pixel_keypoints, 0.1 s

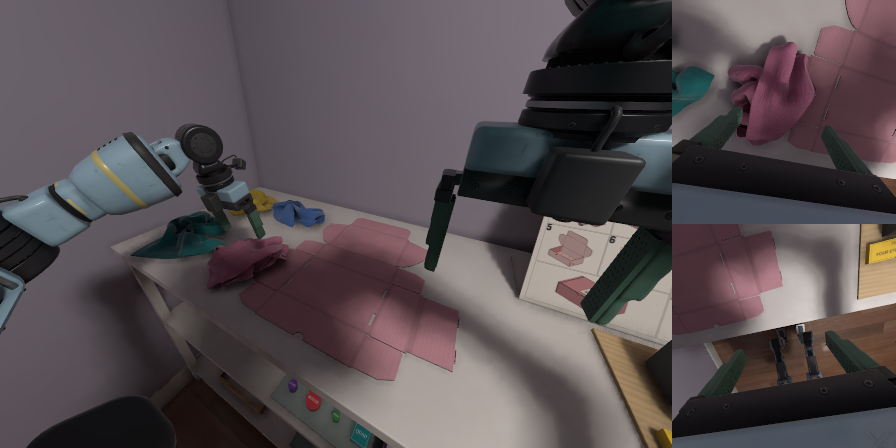R 149 46 197, 0 87 50, 87 24 -42, 110. L -231 12 552, 16 80 58, 88 15 -45, 110. Base. Head 29 30. Camera 409, 0 -87 -49

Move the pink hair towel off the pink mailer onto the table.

R741358500 L393435513430508521394492515 B500500500
